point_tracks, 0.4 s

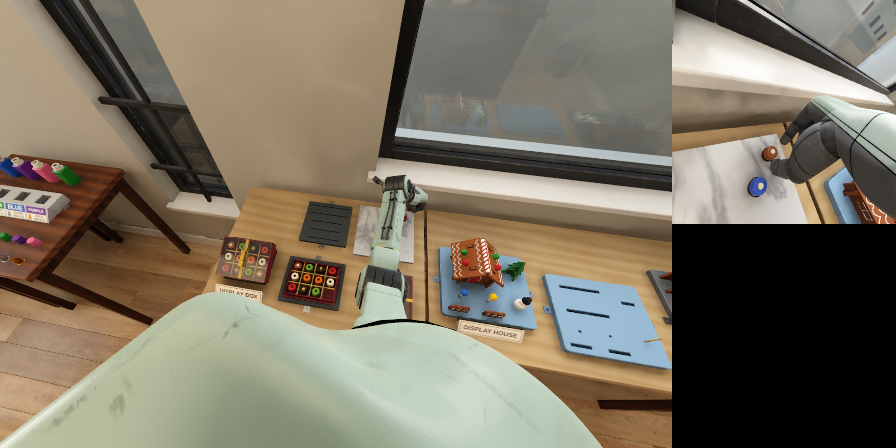R 272 -53 1038, -1 56 83, 82 -47 33, 17, tips 20 31 149, 20 82 150, 8 52 89, -13 48 79. Base. Head 44 56. Camera 915, 0 -56 -83
0: (411.9, 189.2, 0.939)
1: (400.9, 211.8, 1.032)
2: (407.7, 207.5, 1.044)
3: (0.020, 0.031, 0.149)
4: (0.020, 0.082, 0.150)
5: (0.008, 0.052, 0.089)
6: (-0.013, 0.048, 0.079)
base: (0.000, 0.000, 0.000)
head: (0.767, 0.979)

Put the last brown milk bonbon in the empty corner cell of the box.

0: (412.7, 190.5, 0.957)
1: (402.0, 212.4, 1.051)
2: (408.6, 208.2, 1.063)
4: (0.020, 0.081, 0.151)
6: (-0.013, 0.049, 0.079)
head: (0.764, 0.979)
